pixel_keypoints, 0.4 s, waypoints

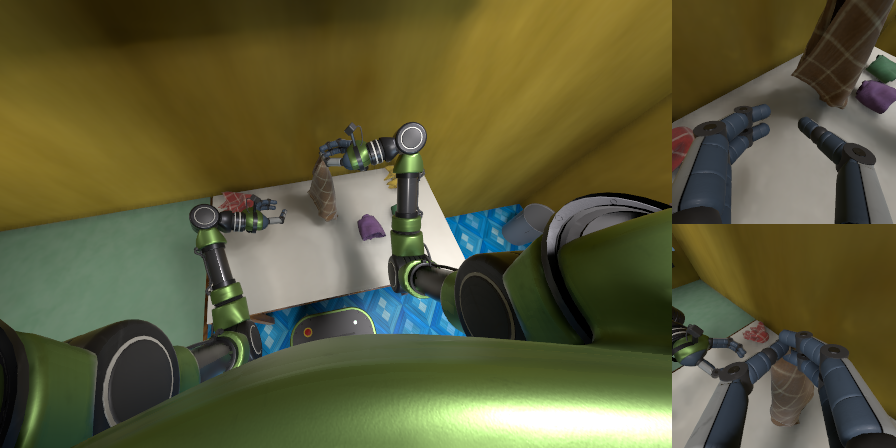R -33 -207 654, -79 -24 57, 51 -76 39, 0, tips 0 -3 146, 12 3 147, -12 4 147. L -205 -53 791, 45 -35 82, 83 50 -25, 30, tips 0 24 145, 12 -23 147, -12 -23 146. Base. Head -11 63. Camera 853, 0 -45 -89

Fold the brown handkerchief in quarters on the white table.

R522397500t500511494i500492497m500490496 L416493500448482498435470501t500500500i500500500m500500500 B500500500 E500500
